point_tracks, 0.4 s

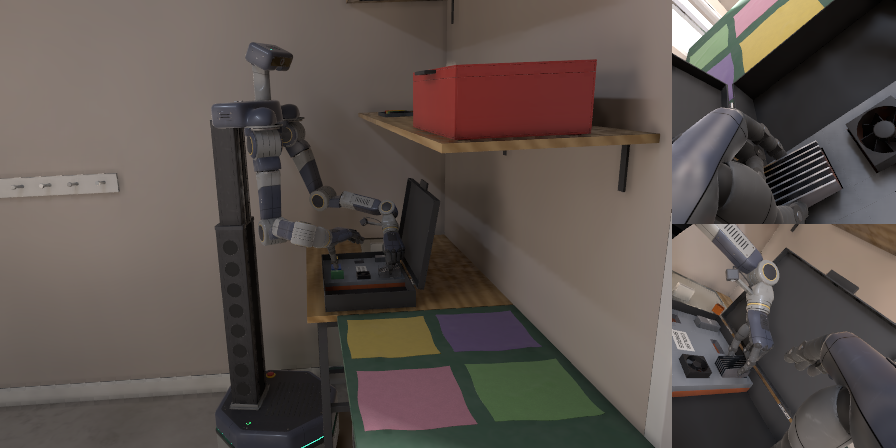R 32 96 1724, 38 71 60, 53 -69 49, 96, tips 15 -12 123, 21 106 124, 4 106 125, -13 107 122, -28 104 102. L 203 170 1972, 2 98 18, -6 -18 98, 25, tips 14 -20 124, 16 -74 125, 7 -45 62, -10 -43 56, -22 -42 51. Base. Camera 721, -4 -97 -25
0: (330.6, 226.5, 1.652)
1: (335.2, 264.8, 1.695)
2: (353.5, 239.6, 1.752)
3: (0.015, -0.012, 0.123)
4: (0.021, 0.106, 0.124)
5: (0.004, 0.106, 0.125)
6: (-0.013, 0.107, 0.122)
7: (-0.028, 0.104, 0.102)
10: (388.3, 237.0, 1.950)
11: (387.5, 266.4, 1.994)
12: (389.4, 269.5, 1.950)
13: (0.014, -0.020, 0.124)
14: (0.016, -0.074, 0.125)
15: (0.007, -0.045, 0.062)
16: (-0.010, -0.043, 0.056)
17: (-0.022, -0.042, 0.051)
base: (0.000, 0.000, 0.000)

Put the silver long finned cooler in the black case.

10: (389.0, 238.1, 1.951)
11: (388.4, 268.0, 1.987)
12: (389.7, 270.1, 1.958)
13: (0.016, -0.038, 0.120)
14: (0.017, -0.055, 0.121)
15: (0.007, -0.044, 0.063)
16: (-0.010, -0.042, 0.056)
